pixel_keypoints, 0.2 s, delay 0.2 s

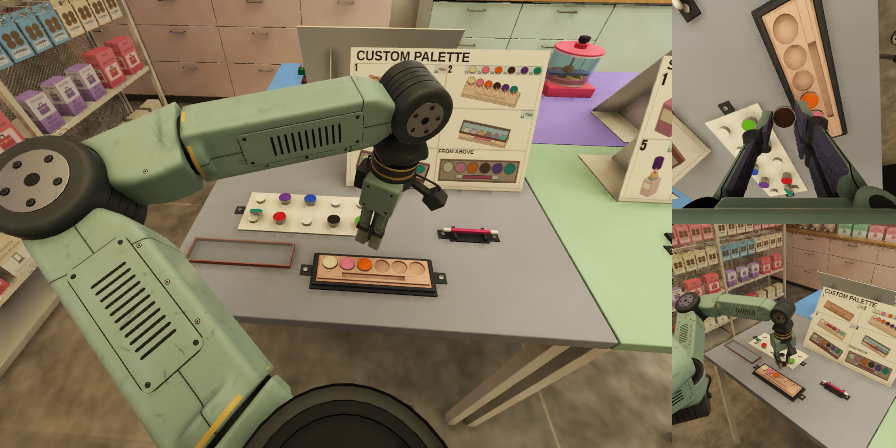R 66 11 534, -8 61 79, -46 68 -57, 26. Camera 473, 0 -69 -73

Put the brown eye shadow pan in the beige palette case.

R557459489547521481544548479
